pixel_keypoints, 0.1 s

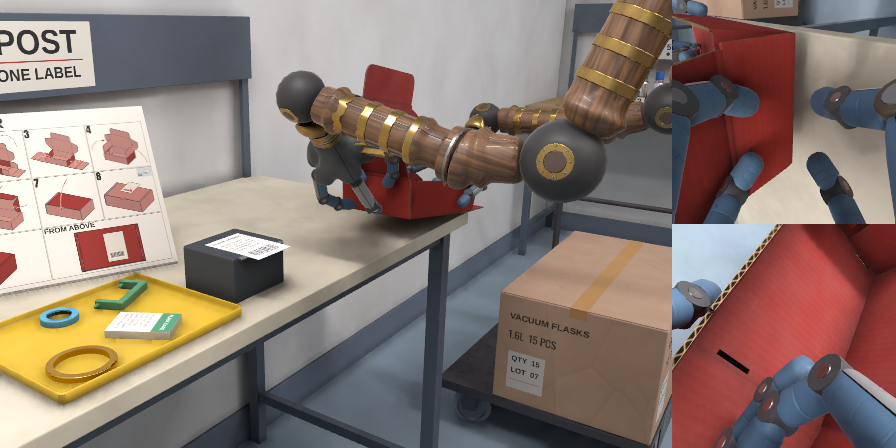R 219 -67 1497, -54 68 -51, -80 -21 57, 155, tips 0 -74 179, -25 0 112, 1 100 179, 17 0 147. L 61 -63 1273, 41 49 77, 30 72 -62, 63, tips 0 42 179, 41 1 178, -1 -41 179, -42 0 179. Base. Camera 1264, 0 -96 -29

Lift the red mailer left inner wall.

R619407499627466502564447497t500514500i500500501m494502500r504500495 L507395502539473500523427503t500500500i502498501m502498500r500500500 B500500500
